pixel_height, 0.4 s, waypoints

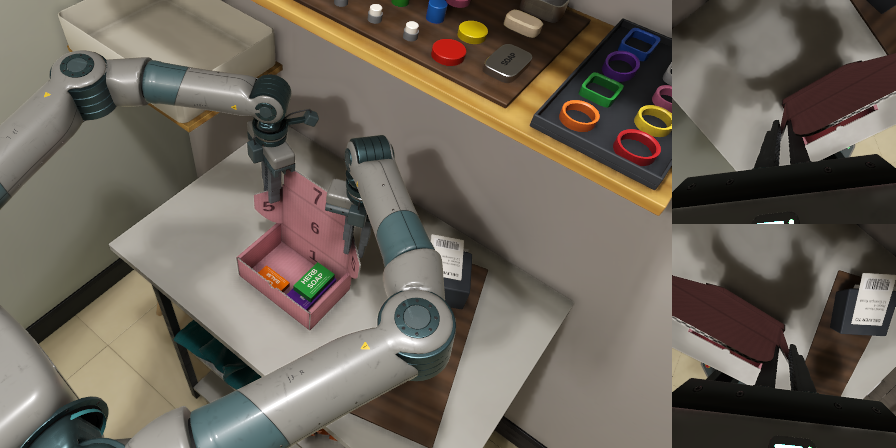R 91 959 693, -2 100 -2, 96 1 -28, 18. L -88 960 835, -2 100 -3, 49 -1 -87, 13. Base. Camera 1142, 4 78 62, 100 -6 0

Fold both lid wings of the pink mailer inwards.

R345246182498537499487 L273199182501463502494 B500500500
